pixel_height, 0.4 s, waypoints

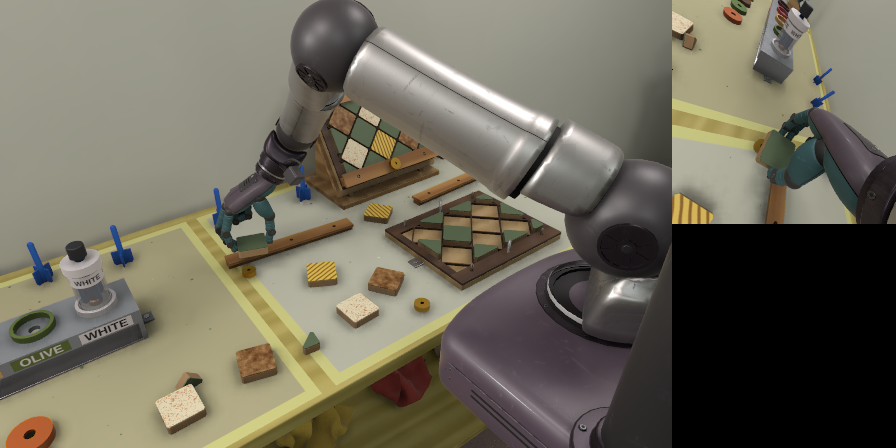R -189 541 806, -1 100 1, -97 0 -25, 51, tips 15 11 124, 24 77 125, 6 77 125, -10 41 59, -21 40 54. Base. Camera 610, -2 53 84, 100 4 0

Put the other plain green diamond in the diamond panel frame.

R316229069499513500485t501512499i499493499m500494499r500501497l500501497 B500500500
